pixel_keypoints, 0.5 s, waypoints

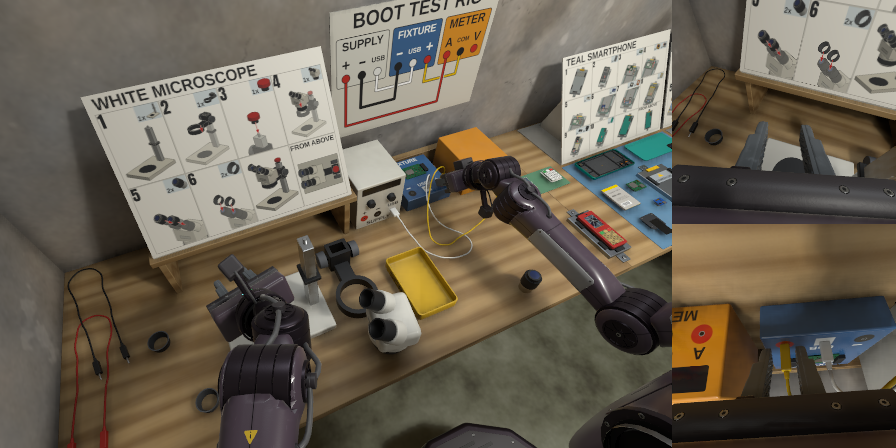R 292 -117 999, -27 -4 96, -92 32 -25, 25. L -172 95 622, -52 -21 83, 80 -47 38, 34. Base. Camera 762, -1 -64 -77

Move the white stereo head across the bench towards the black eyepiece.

R655413393628414405613424404 L421625500 B500500500
